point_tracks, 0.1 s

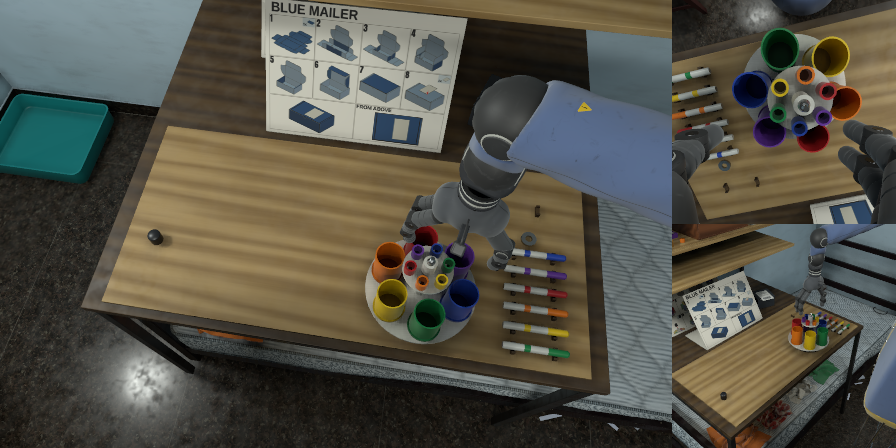R 199 34 876, 0 43 90, -90 -39 19, 125, tips 0 -76 177, 15 72 178, -15 72 178. Base. Camera 1797, -1 -44 -90
0: (468.0, 211.3, 0.767)
1: (492.7, 260.0, 0.862)
2: (412.3, 226.4, 0.890)
3: (0.000, -0.076, 0.177)
4: (0.015, 0.072, 0.178)
5: (-0.015, 0.072, 0.178)
base: (0.000, 0.000, 0.000)

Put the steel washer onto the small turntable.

0: (496.5, 201.3, 0.794)
1: (514.0, 247.8, 0.890)
2: (442.9, 220.3, 0.915)
3: (0.000, -0.070, 0.177)
4: (0.015, 0.060, 0.178)
5: (-0.015, 0.060, 0.178)
